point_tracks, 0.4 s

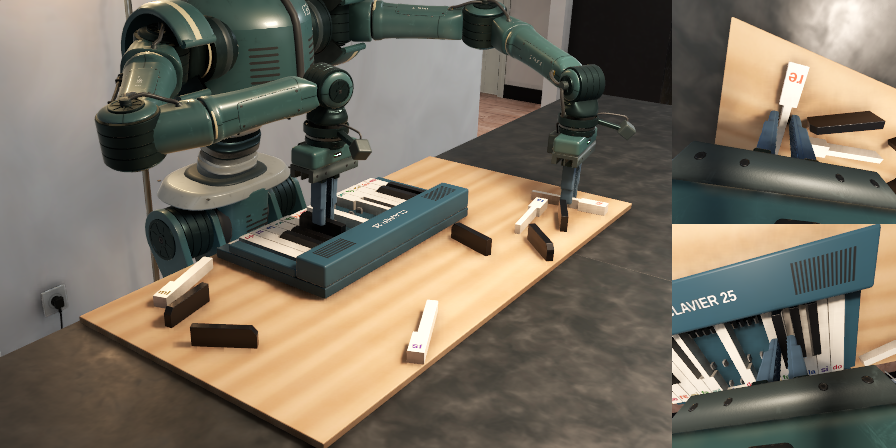R -20 -14 1309, -4 92 39, -63 28 -73, 11. L 429 -54 1515, 0 91 41, -53 35 -78, 17. Base. Camera 587, -1 -92 -40
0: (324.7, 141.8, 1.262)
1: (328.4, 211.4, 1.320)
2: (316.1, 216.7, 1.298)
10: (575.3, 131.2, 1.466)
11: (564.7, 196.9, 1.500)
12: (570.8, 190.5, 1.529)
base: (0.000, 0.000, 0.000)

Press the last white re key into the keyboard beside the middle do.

0: (322.8, 144.9, 1.268)
1: (326.0, 215.6, 1.320)
2: (318.0, 219.1, 1.305)
10: (575.3, 131.1, 1.466)
11: (566.1, 195.3, 1.507)
12: (569.4, 191.9, 1.522)
